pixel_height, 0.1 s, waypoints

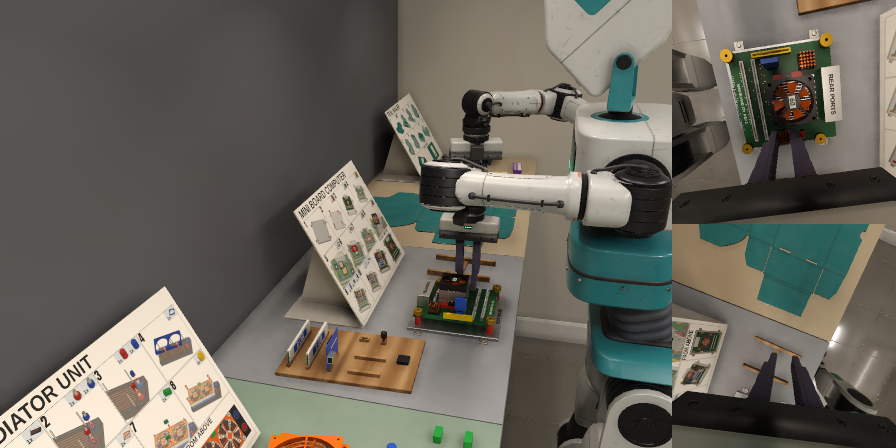R 342 554 1588, 0 100 0, 100 0 -9, 26. L 284 673 1348, 0 100 2, -95 0 31, 21. Base. Camera 722, -1 36 93, 100 3 0

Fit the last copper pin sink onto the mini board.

R472200168501500500499 L466282048500500500510 B500500500
